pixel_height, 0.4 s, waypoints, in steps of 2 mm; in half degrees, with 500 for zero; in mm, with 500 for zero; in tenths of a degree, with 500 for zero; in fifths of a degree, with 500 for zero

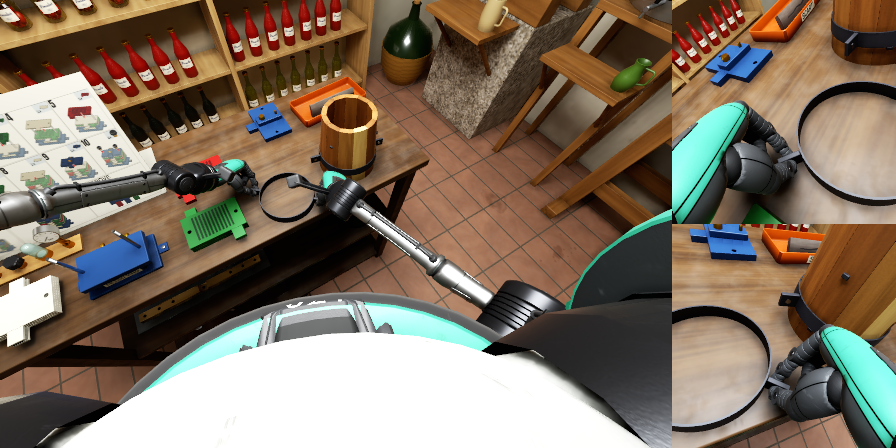R -41 602 390, -33 94 5, 16 0 99, 0, tips 17 38 124, 21 53 126, 6 44 68, -10 40 60, -21 39 54. L -222 601 417, 33 94 -4, -16 1 -99, 0, tips 15 -41 124, 17 -56 125, 6 -44 67, -9 -40 59, -21 -40 53. Base. Head -8 62. Camera 1459, 0 89 47, 100 0 0

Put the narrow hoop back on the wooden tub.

R319195437499500500500t500517493i499482492m500500496r500501497l500501498 L251186438499501500500t502483493i502516493m500499497r500499499l500499499 B500500500
